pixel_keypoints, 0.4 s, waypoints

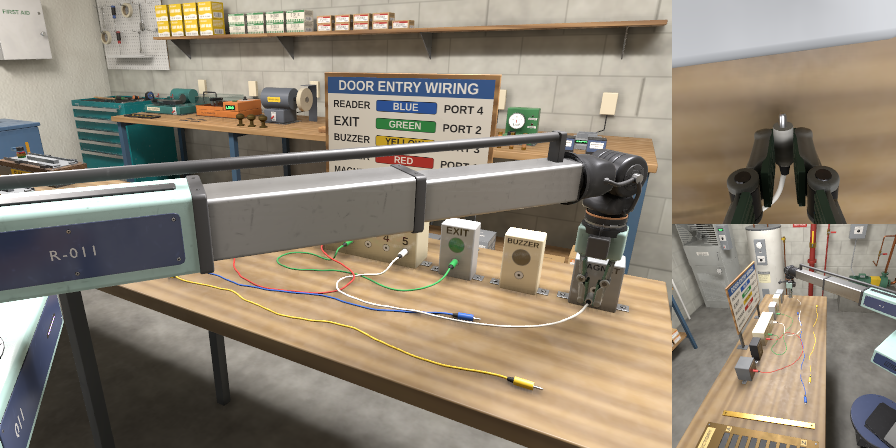R 462 129 861, 1 94 35, 82 19 -55, 11. Base. Camera 1345, -1 -94 -35

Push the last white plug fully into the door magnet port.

R766523506748612501761616510
